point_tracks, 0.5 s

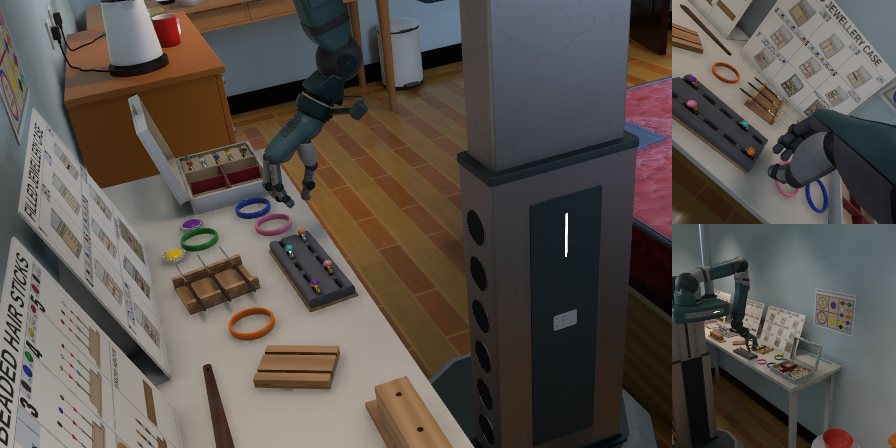R -66 -48 1234, 14 87 47, -93 28 -25, 15, tips 15 32 124, 24 62 125, 6 62 126. Base. Camera 615, -14 -87 -47
0: (283.2, 127.8, 1.177)
1: (305.2, 191.7, 1.238)
2: (285.6, 197.4, 1.229)
3: (0.015, 0.032, 0.124)
4: (0.024, 0.062, 0.125)
5: (0.006, 0.062, 0.126)
base: (0.000, 0.000, 0.000)

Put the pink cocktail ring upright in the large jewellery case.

0: (283.2, 127.8, 1.177)
1: (305.2, 191.6, 1.238)
2: (285.5, 197.3, 1.229)
4: (0.024, 0.062, 0.126)
5: (0.006, 0.062, 0.125)
base: (-0.115, 0.000, -0.001)
